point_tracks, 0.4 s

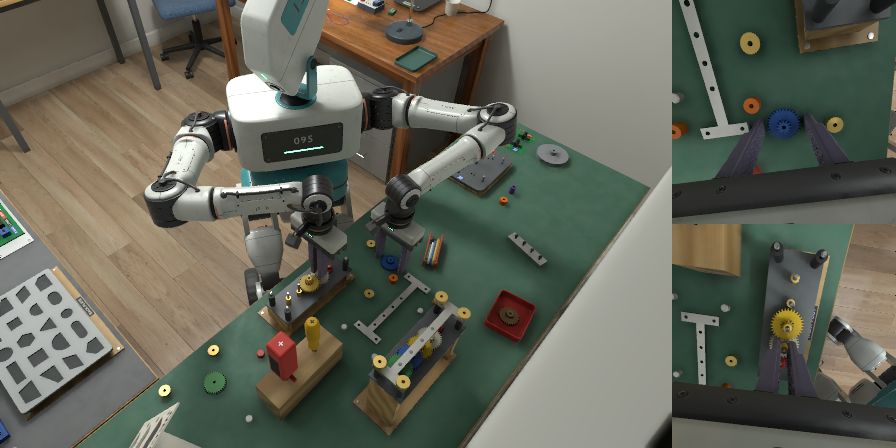R -40 109 1148, -2 65 76, -73 -53 44, 11. L 143 97 1260, -2 65 76, -73 -53 44, 62. Base. Camera 1029, 2 -65 -76
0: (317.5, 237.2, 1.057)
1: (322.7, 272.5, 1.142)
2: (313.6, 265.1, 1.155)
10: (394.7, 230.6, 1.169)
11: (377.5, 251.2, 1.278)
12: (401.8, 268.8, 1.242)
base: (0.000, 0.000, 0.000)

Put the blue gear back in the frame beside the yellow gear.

0: (317.5, 236.1, 1.054)
1: (331.4, 278.5, 1.126)
2: (305.2, 257.4, 1.165)
10: (394.9, 231.0, 1.168)
11: (381.0, 253.8, 1.273)
12: (398.6, 266.7, 1.247)
